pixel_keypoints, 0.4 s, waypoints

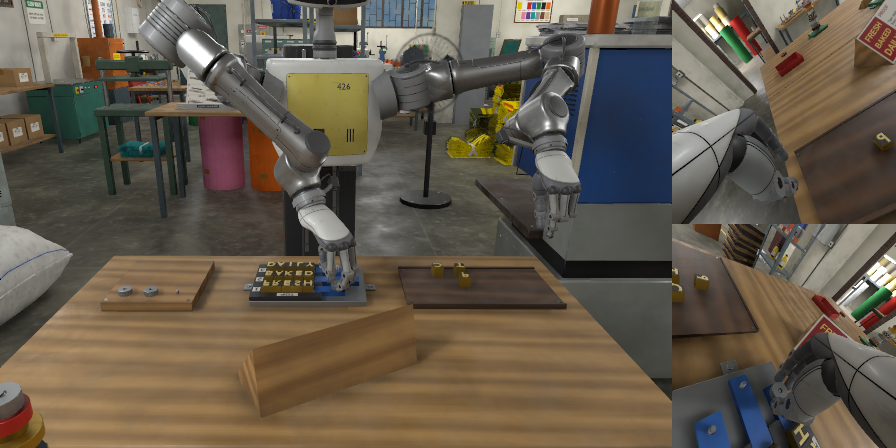R 1 108 985, 0 95 33, 59 26 -76, 19, tips 16 34 134, 26 70 135, 7 69 135, -11 44 71. L 417 5 1009, -1 94 34, -6 -34 94, 14, tips 15 -29 134, 16 -73 136, 7 -47 80, -11 -43 71. Base. Camera 478, 0 -94 -34

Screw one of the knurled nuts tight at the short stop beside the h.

R501494500501578496501586504t501517494i498490497m500492497r500500495 L716414500703498503712508497t500500500i500500500m500500500r500500500 B500500500
